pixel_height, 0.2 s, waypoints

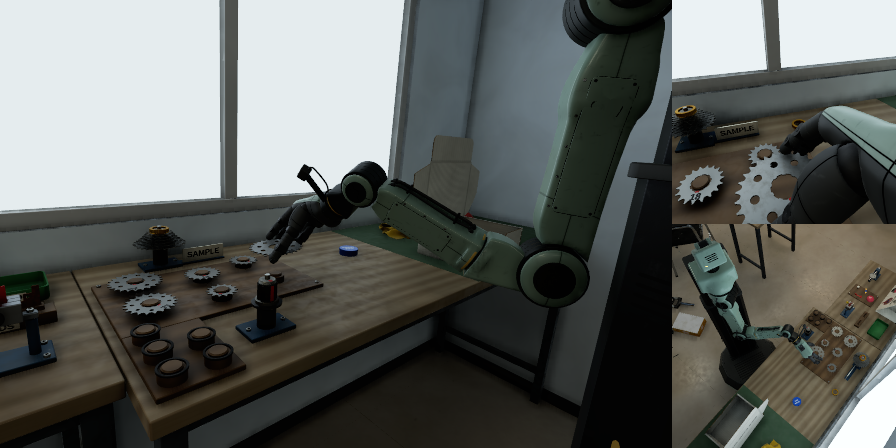R -118 240 792, -61 79 -5, -16 -7 98, 104, tips 20 -3 150, 31 116 151, 8 123 150, -14 52 67. Base. Camera 331, 1 23 97, 100 -6 0

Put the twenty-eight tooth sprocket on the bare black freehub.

R273235121500503501485t500505501i500499500m500495501r500500500 B500500500
